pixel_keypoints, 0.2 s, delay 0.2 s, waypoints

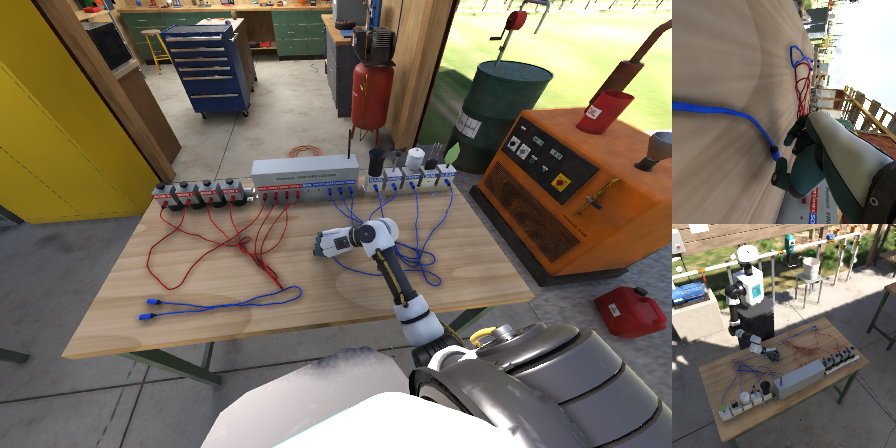R -36 66 760, -37 -4 93, -87 37 -33, 10, tips 17 29 106, 18 65 108, 6 43 74, -10 40 66, -21 39 60. Base. Head -22 48. Camera 635, 0 -66 -75

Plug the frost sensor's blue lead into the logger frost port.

R501538520493527519482534515t500500500i500500500m500500500r500500500l500500500 B500500500
